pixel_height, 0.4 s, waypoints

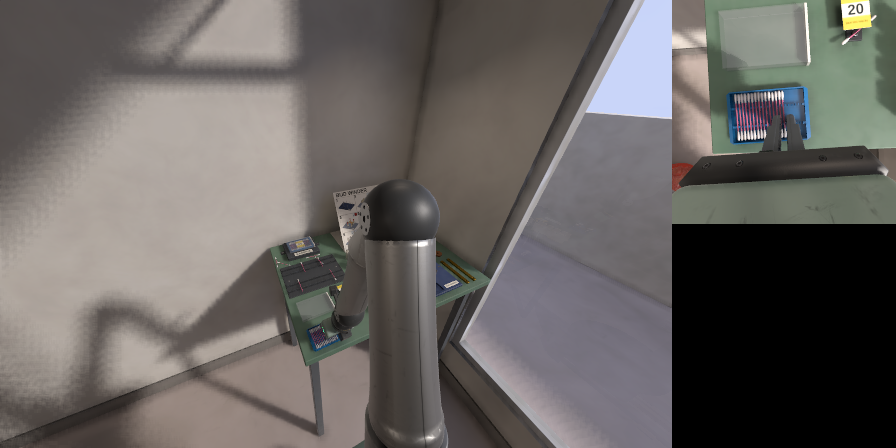R -3 696 445, -17 92 35, 90 0 44, 7. Base. Camera 719, 0 53 85, 100 0 0

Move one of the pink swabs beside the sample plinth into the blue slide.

R326314048501489501513 B500500500
